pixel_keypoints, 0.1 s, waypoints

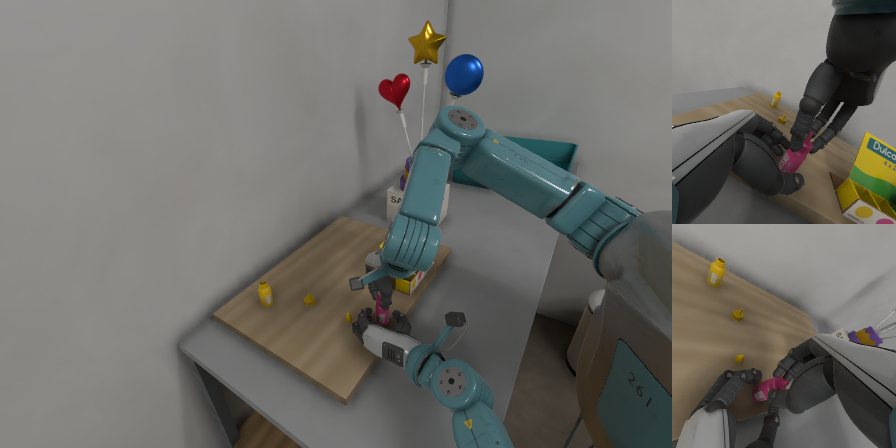R 91 146 661, 11 85 51, -21 -48 85, 15, tips 16 31 124, 24 61 125, 7 61 125. L 93 183 674, 9 -21 97, 99 -2 -10, 40, tips 15 -19 124, 21 -74 125, 4 -74 125. Base. Camera 555, -7 -86 -51

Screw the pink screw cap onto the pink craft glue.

R542532499545613507545602488t501512497i499496499m500494498 L548685501561634500528634501t501501500i500500500m500500500 B500500500
